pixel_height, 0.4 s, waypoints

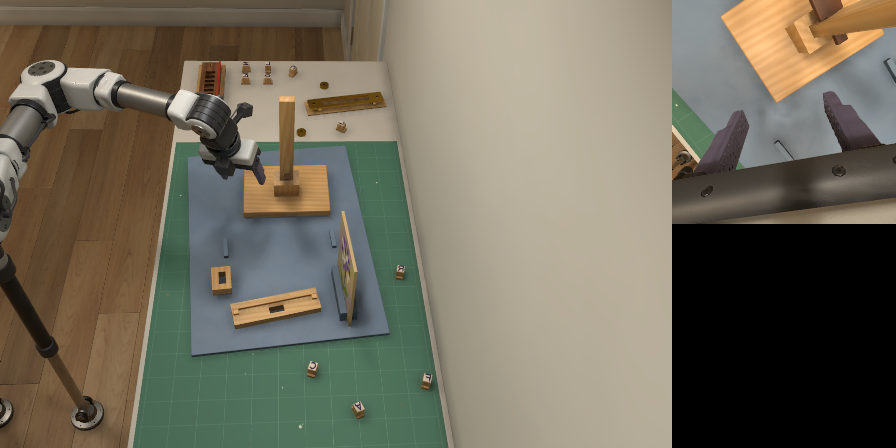R -152 1030 999, 20 95 25, 95 -13 -27, 74. Base. Camera 1182, 4 76 65, 100 -5 0

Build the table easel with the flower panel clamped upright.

R244228113521547499500 B500500500
